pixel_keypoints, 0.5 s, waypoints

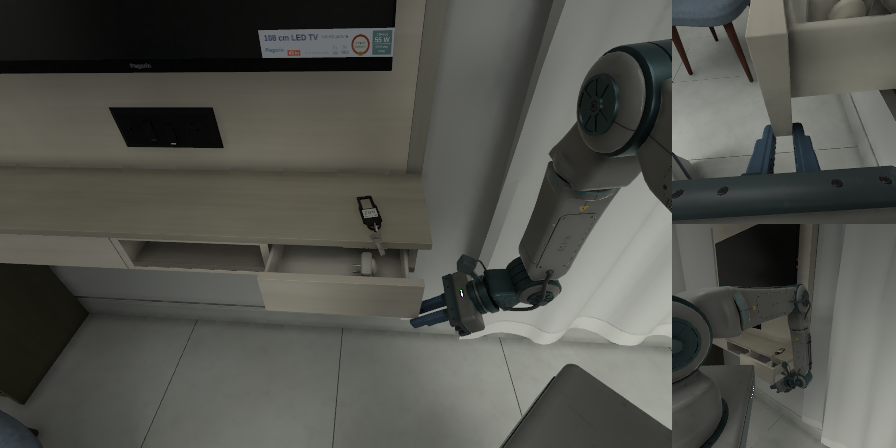R 163 187 705, -79 41 46, 9 -66 74, 17. Camera 1229, -4 -75 -66

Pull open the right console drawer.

R643657422582689436582673420
